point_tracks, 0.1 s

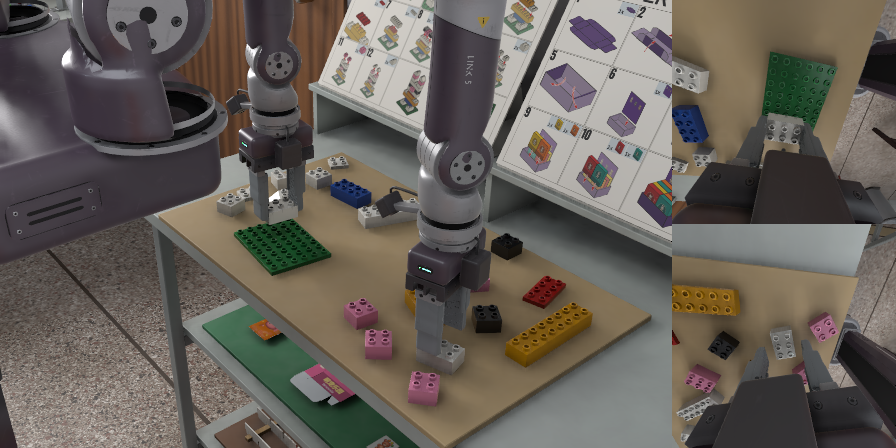R 122 122 956, 0 87 49, -58 40 -71, 48. L -84 -28 1208, 0 87 50, -85 26 -46, 46. Base. Camera 639, -1 -87 -50
0: (447.2, 239.1, 0.897)
1: (454.7, 314.1, 0.980)
2: (425.8, 343.1, 0.932)
10: (274.7, 128.0, 1.149)
11: (257.1, 209.6, 1.193)
12: (297.3, 198.4, 1.223)
base: (0.000, 0.000, 0.000)

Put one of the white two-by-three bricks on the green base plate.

0: (446.9, 239.2, 0.897)
1: (454.4, 314.1, 0.980)
2: (425.5, 343.1, 0.932)
10: (271.1, 136.0, 1.158)
11: (257.5, 215.7, 1.205)
12: (291.7, 206.1, 1.230)
